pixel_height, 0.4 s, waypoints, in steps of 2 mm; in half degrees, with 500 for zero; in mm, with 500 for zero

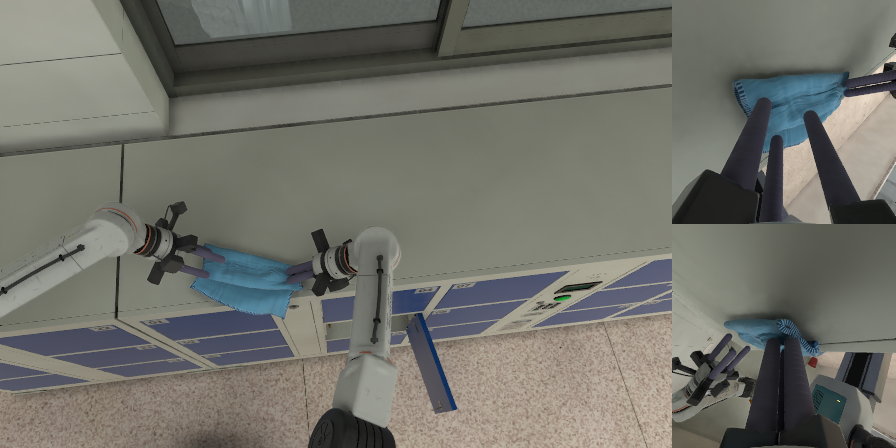R -102 1129 329, -74 67 -2, 67 74 2, 9. L -285 1105 355, 58 82 0, 82 -58 0, 46. Camera 2153, 0 93 37, 100 0 0

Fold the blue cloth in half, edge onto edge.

R292275512500500501491 L213269516500506500497
